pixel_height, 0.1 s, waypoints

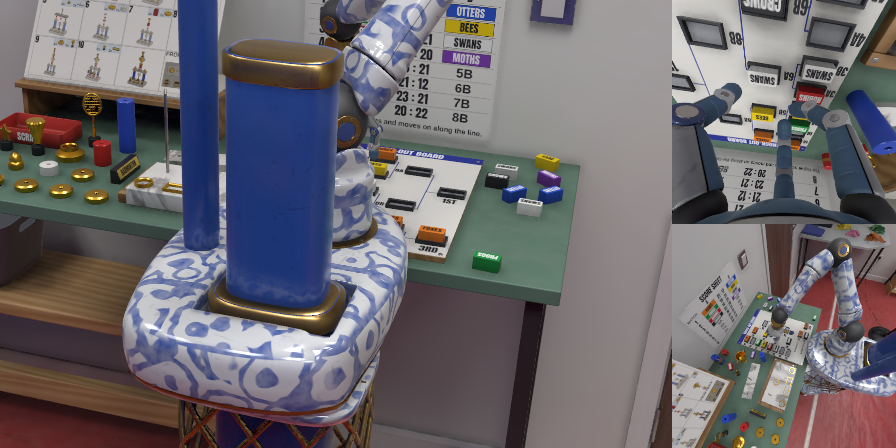R 49 662 1757, 9 98 17, -79 -3 61, 44, tips 0 -60 147, 13 8 147, -13 8 147. Base. Camera 764, 2 43 90, 100 -4 0

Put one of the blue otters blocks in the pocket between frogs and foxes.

R382141104500543499499t500500500i499501500m500501500 B500499500
